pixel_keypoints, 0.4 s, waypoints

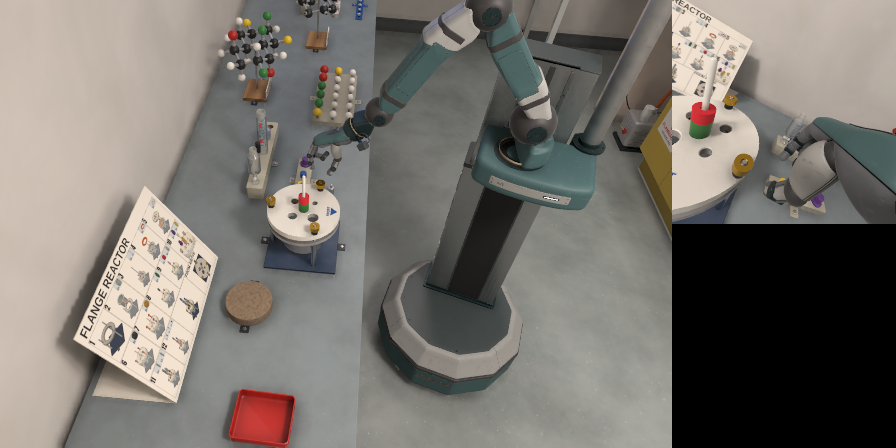R -42 -156 1464, -21 77 60, -94 -33 10, 21, tips 15 21 125, 15 72 126, 6 43 74. Base. Camera 1173, 5 -67 -74

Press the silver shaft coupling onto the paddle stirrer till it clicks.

R496373556498425562482418561t500500500i500500500m500500500 B500500500
